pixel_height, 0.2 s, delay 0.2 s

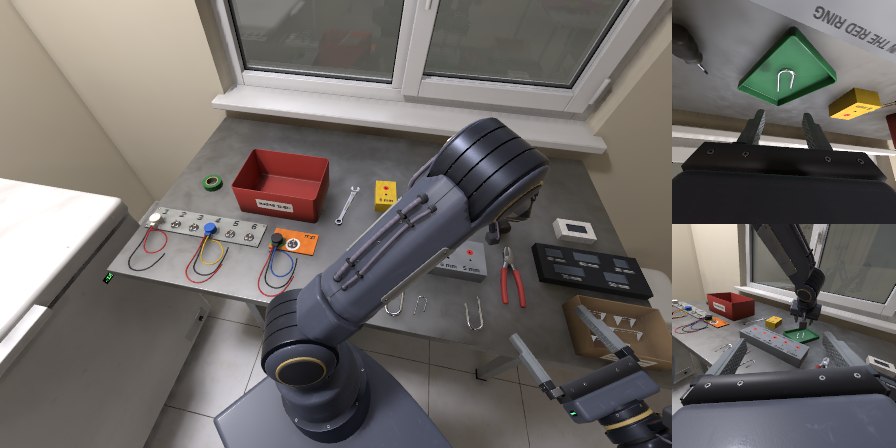R 356 488 159, -31 7 95, 92 -22 32, 110. L 338 587 538, -4 73 68, -100 0 -6, 54. Camera 695, 0 79 61, 100 0 0

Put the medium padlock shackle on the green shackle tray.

R550327207500500500500 L465198135505500500500
